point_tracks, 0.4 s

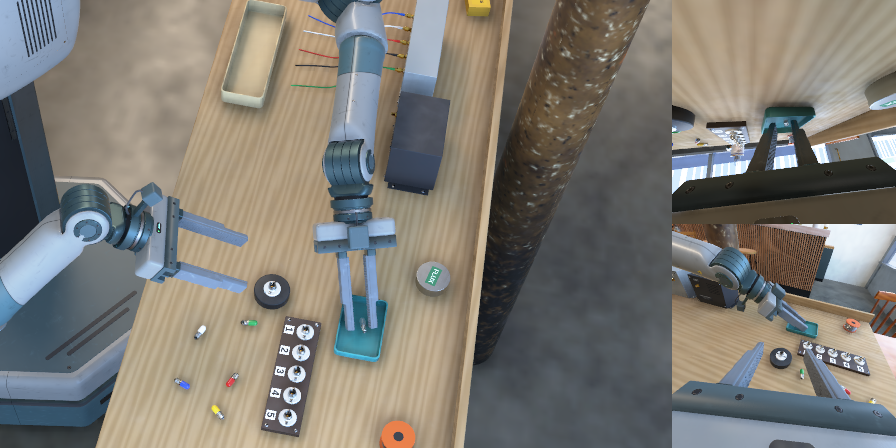R -156 60 1775, 82 29 50, 3 84 -54, 74. L 41 159 1828, 8 100 5, 98 -9 16, 26. Camera 1632, 8 -54 -84
0: (169.0, 239.9, 1.716)
1: (237.1, 235.9, 1.801)
2: (236.2, 287.1, 1.750)
10: (354.3, 247.4, 1.822)
11: (373.9, 319.1, 1.831)
12: (346.2, 321.9, 1.824)

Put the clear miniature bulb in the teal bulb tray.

0: (168.9, 240.0, 1.716)
1: (237.0, 235.9, 1.801)
2: (236.1, 287.1, 1.750)
10: (356.1, 223.5, 1.790)
11: (384.3, 295.8, 1.802)
12: (339.5, 300.2, 1.791)
